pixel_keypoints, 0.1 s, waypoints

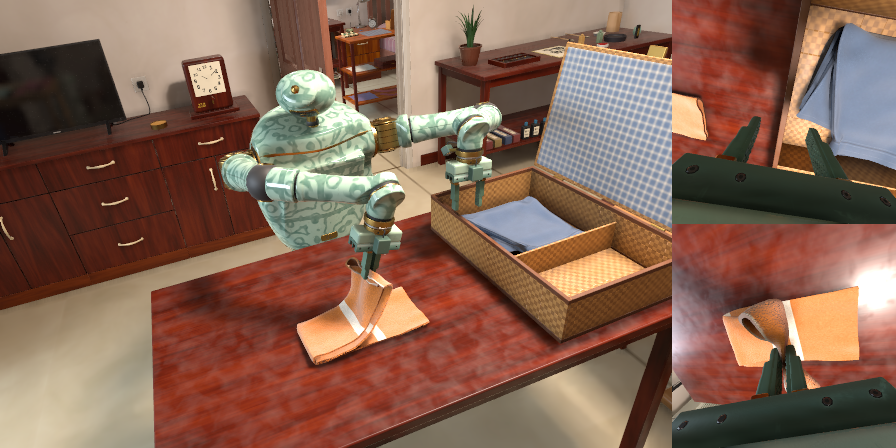R 77 117 1116, -14 89 43, 93 -4 38, 7. L 356 -56 1276, 7 92 40, 96 -17 24, 60. Base. Camera 1596, -10 -85 -51

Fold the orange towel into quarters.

R546510511533576510540576507 L631404499642464499616471500 B500500500
